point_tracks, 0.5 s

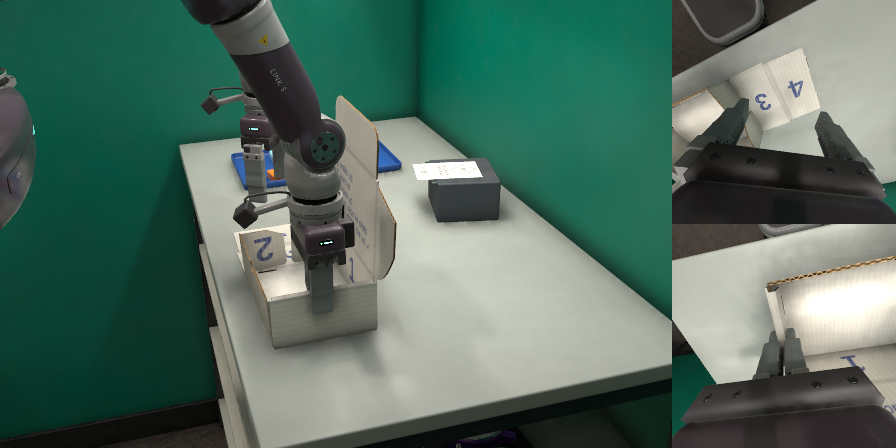R -21 101 1011, 3 91 42, -28 -40 87, 10. L -107 -68 1253, 3 90 43, 31 -42 85, 94. Base. Camera 585, -4 -90 -43
0: (315.0, 216.7, 0.961)
1: (321.9, 304.9, 0.998)
2: (316.1, 294.0, 1.024)
10: (264.3, 110.7, 1.201)
11: (282.3, 169.0, 1.301)
12: (255.7, 195.1, 1.204)
base: (0.000, 0.000, 0.000)

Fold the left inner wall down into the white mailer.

0: (315.6, 224.9, 0.966)
1: (320.8, 310.6, 1.008)
2: (316.9, 303.1, 1.025)
10: (260.1, 105.9, 1.232)
11: (266.7, 162.9, 1.335)
12: (263.8, 188.6, 1.232)
